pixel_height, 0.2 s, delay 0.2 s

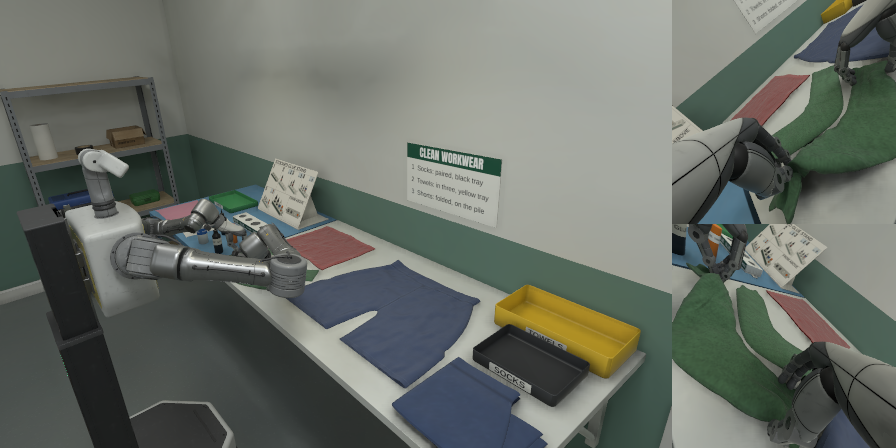R -293 834 1470, 0 100 0, 43 0 90, 51, tips 13 17 134, 25 84 135, 7 85 135, -11 84 132. L -462 800 1686, 1 100 0, -96 1 -27, 0, tips 19 -54 130, 25 -65 137, 5 -55 133, -12 -54 131. Base. Camera 851, -2 38 92, 100 6 0

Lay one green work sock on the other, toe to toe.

R272283012500500500501t500500500i500500500r500500500 L238251051t502476486i496527487m500507496r500499500 B500500500
